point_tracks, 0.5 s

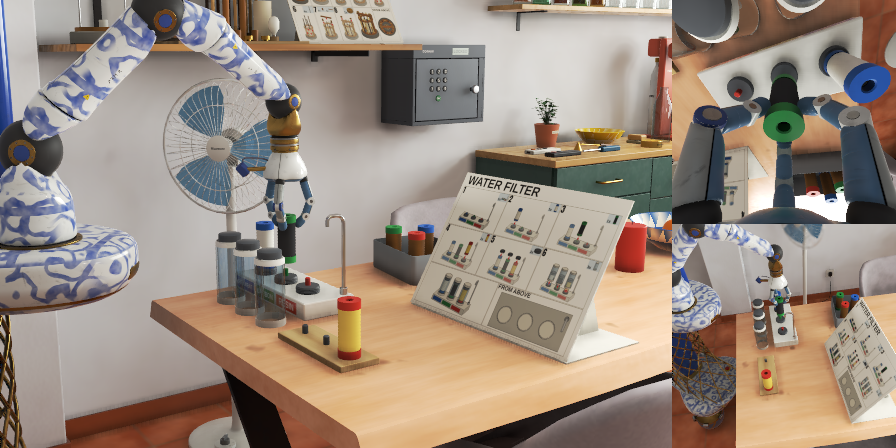R -104 -5 1767, 1 98 20, 24 -20 95, 33, tips 0 -24 146, 21 12 145, -21 12 146. Base. Camera 519, 0 -98 -20
0: (284.0, 163.9, 1.743)
1: (281.7, 223.0, 1.742)
2: (289.0, 218.1, 1.792)
3: (0.000, -0.024, 0.146)
4: (0.021, 0.012, 0.145)
5: (-0.021, 0.012, 0.146)
base: (0.000, 0.000, 0.000)

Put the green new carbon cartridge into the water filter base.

0: (283.7, 173.1, 1.747)
1: (282.4, 231.4, 1.753)
2: (287.6, 227.7, 1.789)
3: (0.000, -0.006, 0.138)
4: (0.000, 0.000, 0.134)
5: (0.003, -0.003, 0.132)
